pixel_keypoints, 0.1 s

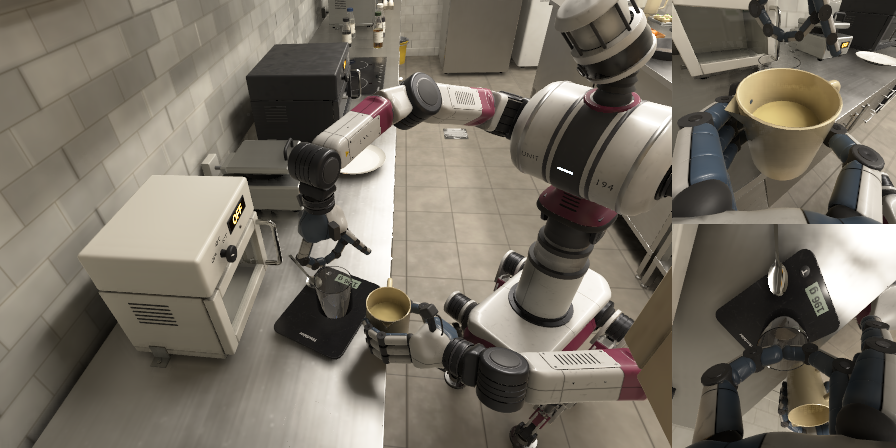R -21 82 830, 7 79 61, 83 -38 40, 0, tips 0 -10 129, 23 88 140, 0 5 130, -23 91 139. L 99 185 768, -66 -22 72, 72 -47 52, 76, tips 0 49 145, 23 -43 146, 0 -44 146, -23 -45 147. Camera 718, -6 -78 -63

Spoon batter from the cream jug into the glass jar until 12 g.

R481479528479551522491542528t500492501i500511492m500511500r500507495 L601679499563621494536659504t500471496i500516498m500516498r500516499
